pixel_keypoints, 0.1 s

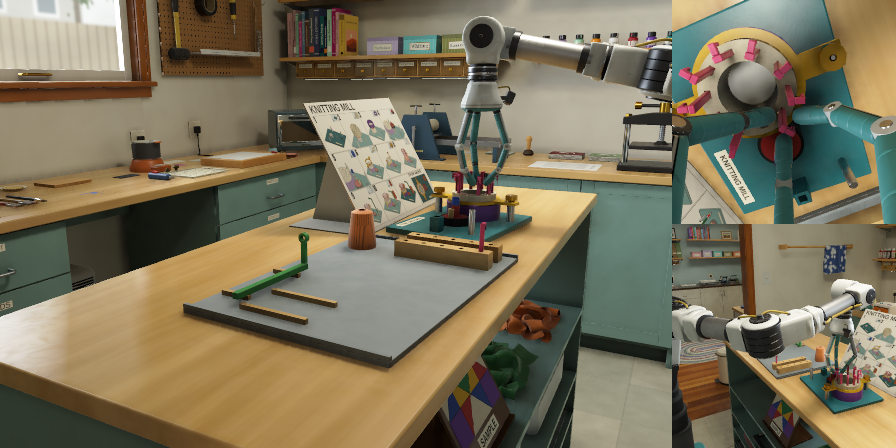R 302 -93 1302, 1 98 19, 3 19 -98, 17, tips 0 -15 200, 13 8 199, -13 8 200. Camera 311, -1 -97 -23

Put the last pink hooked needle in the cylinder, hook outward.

R644332483639417481643420486t500500500i500500500m500500500
